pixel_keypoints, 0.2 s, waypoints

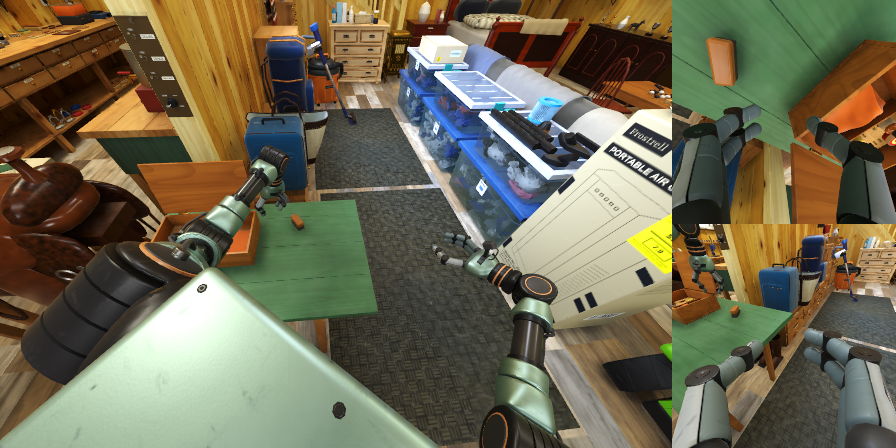R 328 59 687, -56 -44 70, 81 -43 39, 46, tips 0 -32 145, 12 30 146, -12 31 147. L -247 -57 858, -26 58 77, -71 44 -56, 50, tips 0 34 146, 12 -33 146, -12 -33 147. Base. Camera 758, 2 -64 -77

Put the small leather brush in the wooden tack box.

R648563493600538490615521496t500499500i500501500m500500500 L437443489426483486445470494t500500500i500500500m500500500 B536469479
